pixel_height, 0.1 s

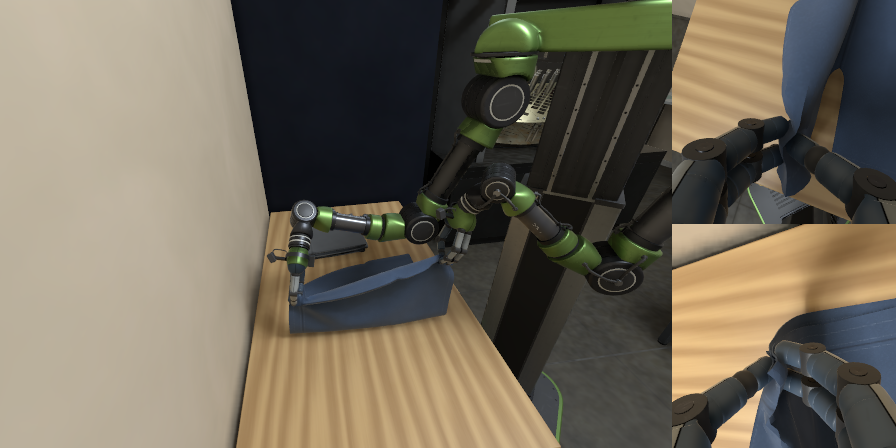R -144 615 632, -15 95 -29, -2 29 96, 0, tips 0 -13 145, 12 2 147, -12 2 147. L 273 513 660, -33 89 -31, -32 21 92, 0, tips 0 9 145, 12 -5 147, -12 -5 147. Base. Camera 761, -2 51 86, 100 4 0

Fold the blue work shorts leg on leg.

R294297148499500500500t500521489i500482490m500482490 L444256250500500501500t500479488i500518490m500517492 B500500500
